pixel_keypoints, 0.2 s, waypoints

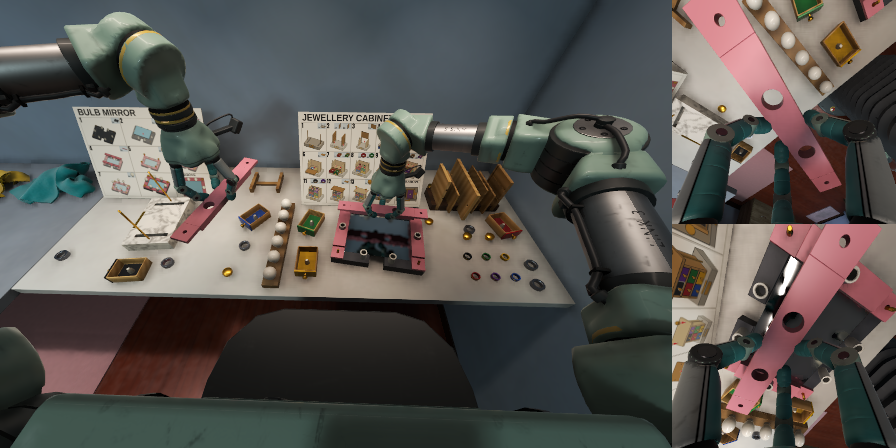R 134 -35 651, 0 64 77, -16 76 -63, 37, tips 0 -35 147, 17 11 145, -20 12 145. L -259 -71 485, 0 64 77, 96 21 -18, 36, tips 0 33 147, 17 -14 145, -18 -14 145. Base. Head 2 50. Camera 1379, 0 -64 -77

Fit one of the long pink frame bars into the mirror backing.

R552428529545468517544483533t500513496i501492499m498494499 L352373500389452503372447497t500489497i496506498m504505498 B500500500
